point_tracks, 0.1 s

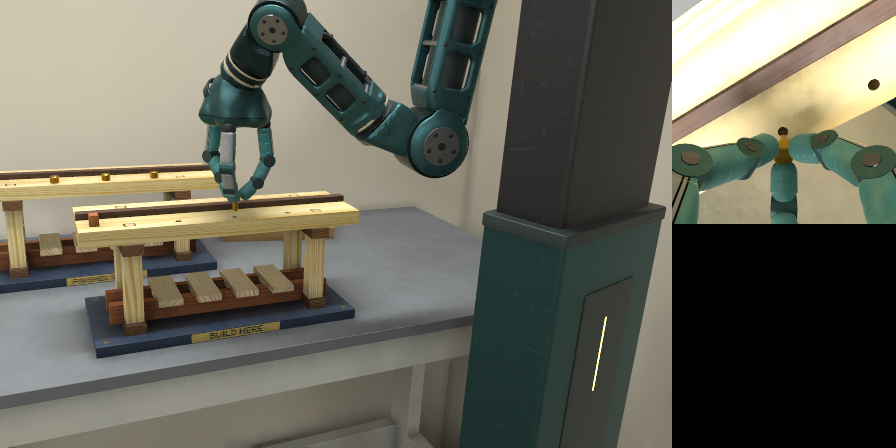R -141 -48 903, -5 96 29, 81 21 -54, 9, tips 0 -13 152, 11 6 152, -11 6 152. Base. Camera 425, 5 -96 -28
0: (235.1, 102.7, 0.868)
1: (227.2, 187.1, 0.911)
2: (242.3, 190.7, 0.895)
3: (0.000, -0.013, 0.152)
4: (0.011, 0.006, 0.152)
5: (-0.011, 0.006, 0.152)
base: (0.000, 0.000, 0.000)

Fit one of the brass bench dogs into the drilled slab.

0: (235.2, 103.5, 0.869)
1: (229.5, 188.4, 0.909)
2: (239.8, 190.9, 0.898)
3: (0.000, -0.005, 0.148)
4: (0.000, 0.000, 0.146)
5: (0.000, 0.000, 0.145)
